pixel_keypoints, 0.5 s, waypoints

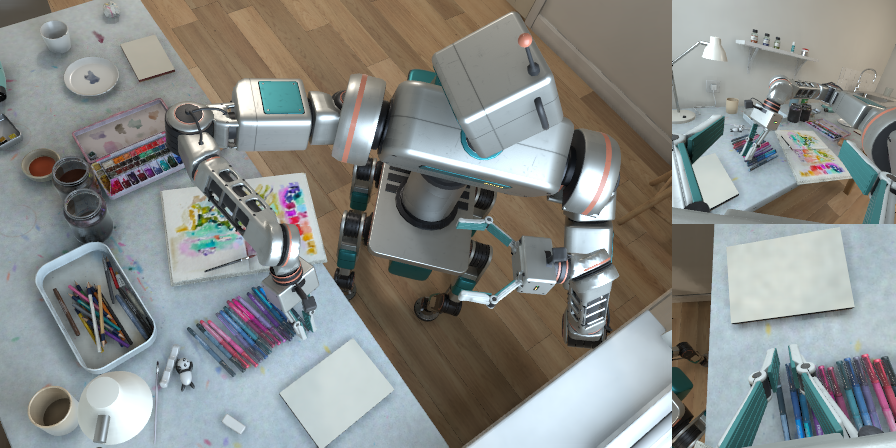R -67 229 1308, 16 72 67, -72 55 -42, 15. L 237 66 1154, -100 -10 -2, 8 -86 51, 144. Camera 1318, 13 -49 -86

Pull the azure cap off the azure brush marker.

R455611534473655532461668532 L681558500619495500621607500
